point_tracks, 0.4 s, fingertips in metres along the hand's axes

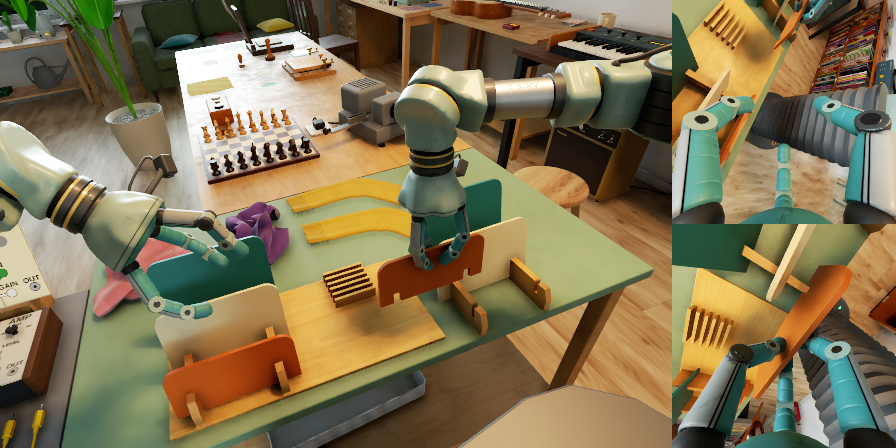R 152 49 625, 13 85 51, 33 45 -83, 11, tips 0 -5 146, 14 11 147, -14 11 148. L -145 59 486, 79 48 37, 61 -62 -49, 76, tips 0 46 147, 40 -23 147, -40 -23 147. Base. Camera 574, -8 -79 -61
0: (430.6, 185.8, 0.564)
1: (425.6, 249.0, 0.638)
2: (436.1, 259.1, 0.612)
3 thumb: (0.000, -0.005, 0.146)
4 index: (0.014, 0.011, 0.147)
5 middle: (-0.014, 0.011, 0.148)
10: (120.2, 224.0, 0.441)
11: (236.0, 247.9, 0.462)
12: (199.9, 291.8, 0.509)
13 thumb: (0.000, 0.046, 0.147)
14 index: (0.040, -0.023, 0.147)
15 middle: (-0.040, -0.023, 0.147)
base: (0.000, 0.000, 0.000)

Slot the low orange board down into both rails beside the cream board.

0: (497.1, 176.7, 0.585)
1: (491.8, 244.2, 0.644)
2: (500.3, 249.3, 0.627)
3 thumb: (0.000, 0.011, 0.137)
4 index: (0.006, -0.005, 0.141)
5 middle: (-0.006, -0.005, 0.141)
10: (120.4, 223.9, 0.441)
11: (236.3, 247.7, 0.462)
12: (199.9, 291.8, 0.509)
